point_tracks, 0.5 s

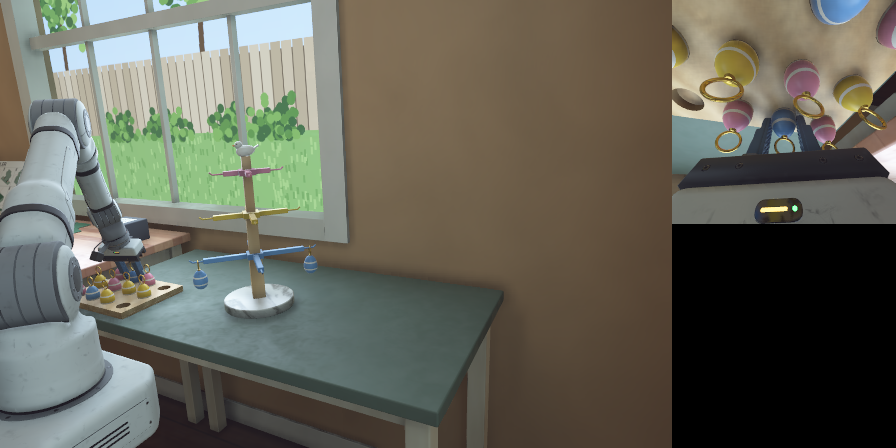R -592 151 1388, 10 81 58, -99 1 17, 34. Camera 487, -5 -97 -24
0: (117.9, 242.5, 1.318)
1: (141.5, 274.7, 1.383)
2: (124.6, 274.5, 1.392)

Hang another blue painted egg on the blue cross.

0: (115.5, 231.9, 1.307)
1: (138.9, 264.7, 1.373)
2: (123.4, 264.7, 1.381)
